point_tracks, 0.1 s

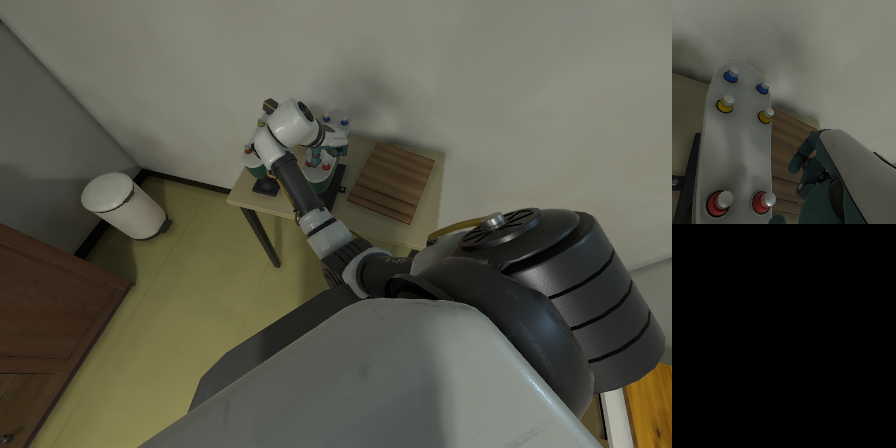R -24 -181 744, 0 48 88, 68 -64 35, 28, tips 16 17 107, 16 77 107, 6 43 74, -10 40 65, -21 39 60. Base. Head -33 61. Camera 785, 0 -48 -88
0: (324.9, 121.8, 0.639)
1: (320.1, 162.0, 0.736)
2: (332.3, 152.2, 0.752)
3: (0.016, 0.017, 0.107)
4: (0.016, 0.077, 0.107)
5: (0.006, 0.043, 0.074)
6: (-0.010, 0.040, 0.065)
7: (-0.021, 0.039, 0.060)
base: (0.000, 0.000, 0.000)
head: (-0.576, 1.067)

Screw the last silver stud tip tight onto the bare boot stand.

0: (331.7, 108.7, 0.614)
1: (326.8, 152.7, 0.710)
2: (337.2, 141.6, 0.729)
3: (0.015, 0.016, 0.107)
5: (0.007, 0.043, 0.074)
6: (-0.010, 0.040, 0.066)
